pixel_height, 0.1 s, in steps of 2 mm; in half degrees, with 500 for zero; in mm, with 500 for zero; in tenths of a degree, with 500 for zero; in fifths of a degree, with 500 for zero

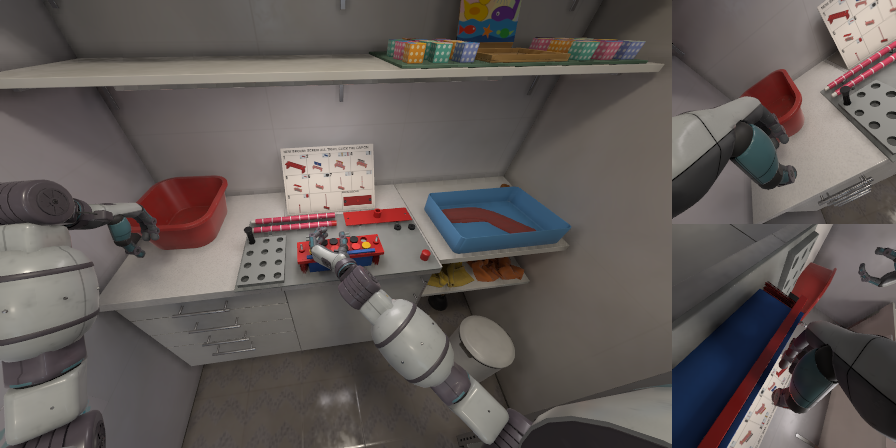R -12 551 551, 18 8 98, -98 9 18, 39, tips 21 28 153, 30 86 155, 5 87 154. L -535 459 430, 0 100 -1, 13 -1 -99, 43, tips 21 -26 153, 30 -89 155, 6 -90 154. Base. Head -8 42. Camera 1551, 0 67 74, 100 0 0

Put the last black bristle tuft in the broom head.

R329227519496502502502i500502500m500502500 L144242546500500500499t500500500i500500500m500500500 B500500500
